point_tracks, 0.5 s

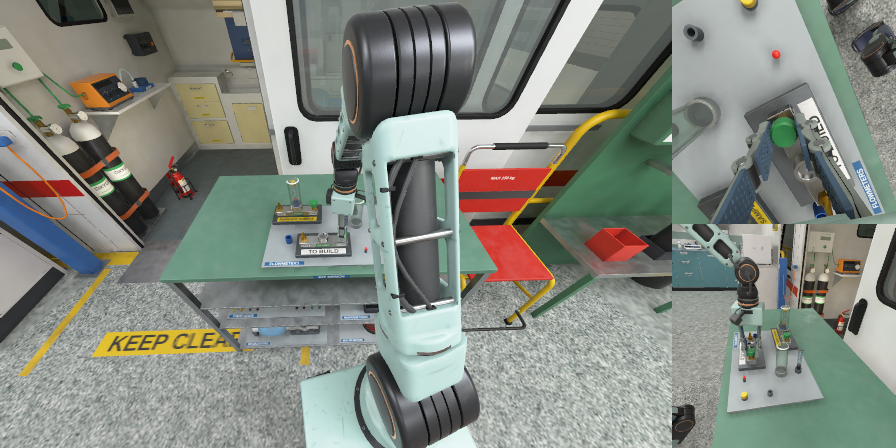R 23 29 744, -1 70 71, -18 70 -69, 28. Camera 629, 0 -70 -71
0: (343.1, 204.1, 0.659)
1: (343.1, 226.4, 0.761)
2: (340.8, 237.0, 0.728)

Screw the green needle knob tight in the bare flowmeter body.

0: (343.3, 204.3, 0.660)
1: (348.3, 229.8, 0.751)
2: (336.2, 233.8, 0.739)
